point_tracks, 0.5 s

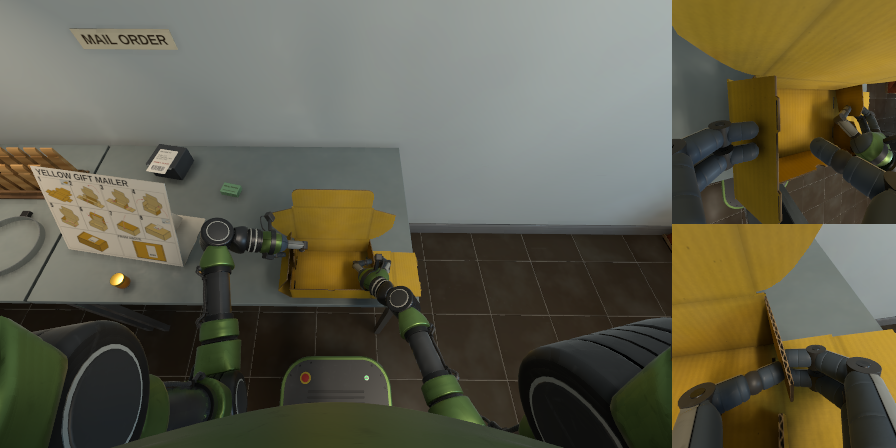R 118 116 962, 6 -39 92, 100 6 -4, 0, tips 0 -7 125, 12 6 128, -12 7 131. L -123 78 856, 43 25 87, 90 -11 -41, 47, tips 0 33 130, 12 -31 130, -12 -31 131. Base. Head 0 60. Camera 925, 0 -50 -87
0: (372.8, 278.7, 0.852)
1: (367.8, 257.9, 0.962)
2: (373.8, 258.3, 0.961)
3: (0.000, -0.007, 0.125)
4: (0.012, 0.006, 0.128)
5: (-0.012, 0.007, 0.131)
10: (267.3, 241.8, 0.751)
11: (302.8, 248.7, 0.842)
12: (283.5, 250.4, 0.869)
13: (0.000, 0.033, 0.130)
14: (0.012, -0.031, 0.130)
15: (-0.012, -0.031, 0.131)
base: (0.000, 0.000, 0.000)
head: (-0.002, 1.048)

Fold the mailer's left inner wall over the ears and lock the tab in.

0: (372.4, 279.4, 0.859)
1: (367.4, 258.1, 0.968)
2: (373.5, 258.5, 0.968)
3: (0.000, 0.009, 0.114)
4: (0.012, -0.007, 0.120)
5: (-0.012, -0.010, 0.120)
10: (218.1, 244.2, 0.753)
11: (258.2, 248.2, 0.848)
12: (239.6, 250.9, 0.873)
14: (0.012, -0.032, 0.130)
